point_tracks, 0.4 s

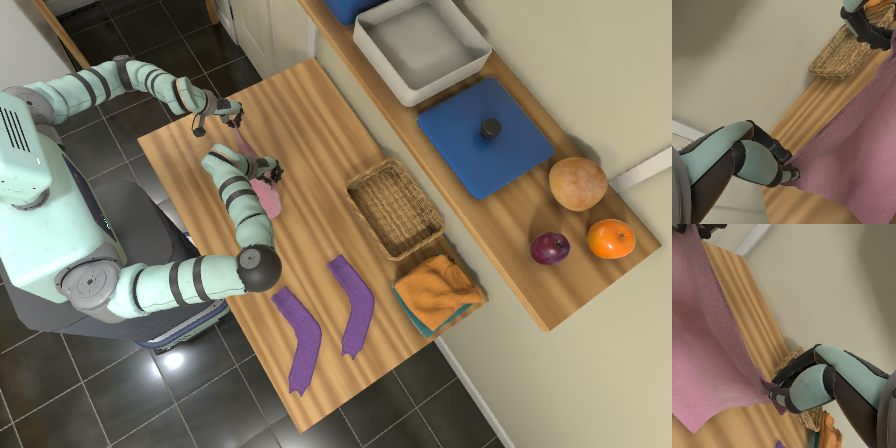R -177 -119 1104, 8 48 88, 77 -59 25, 1, tips 15 34 103, 19 48 105, 5 48 105. L -285 -284 1150, -4 29 96, -89 42 -17, 0, tips 13 -31 105, 18 -43 106, 2 -41 105. Base. Camera 1221, 8 -31 -95
0: (259.2, 151.6, 0.999)
1: (266.9, 181.6, 1.101)
2: (273.2, 177.2, 1.106)
3: (0.015, 0.034, 0.103)
4: (0.019, 0.048, 0.105)
5: (0.005, 0.048, 0.105)
10: (225.5, 97.9, 1.035)
11: (231.3, 124.0, 1.148)
12: (237.9, 121.3, 1.151)
13: (0.013, -0.031, 0.105)
14: (0.018, -0.043, 0.106)
15: (0.002, -0.041, 0.105)
base: (0.000, 0.000, 0.000)

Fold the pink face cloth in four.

0: (273.6, 146.9, 1.012)
1: (278.7, 176.6, 1.115)
2: (284.3, 172.5, 1.121)
3: (0.016, 0.059, 0.090)
4: (0.017, 0.029, 0.097)
5: (0.004, 0.039, 0.101)
10: (239.6, 93.2, 1.051)
11: (243.0, 119.7, 1.163)
12: (249.5, 117.2, 1.167)
13: (0.017, -0.064, 0.088)
14: (0.015, -0.021, 0.095)
15: (0.005, -0.031, 0.099)
